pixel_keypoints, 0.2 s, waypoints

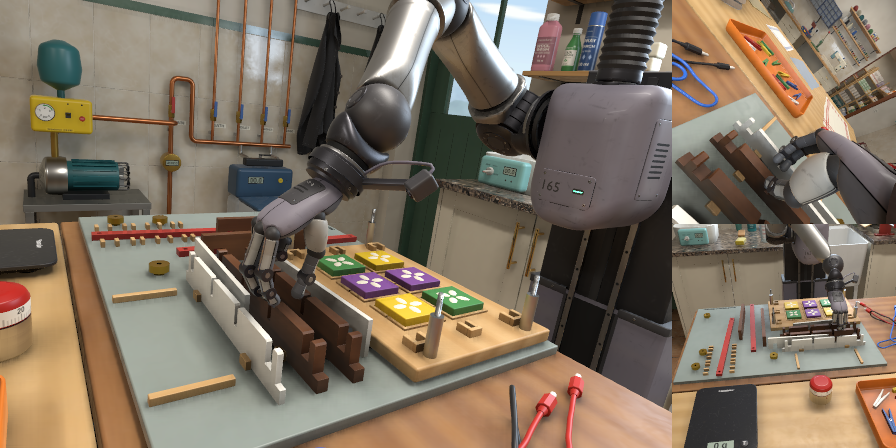R -51 67 455, -11 96 27, -84 6 -55, 17, tips 13 26 104, 20 55 105, 5 56 105, -9 34 55. Base. Camera 261, 12 -96 -25

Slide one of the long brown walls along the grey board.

R458431504466601505429610499t500496501i500502500m500502501r500500500 B500500500
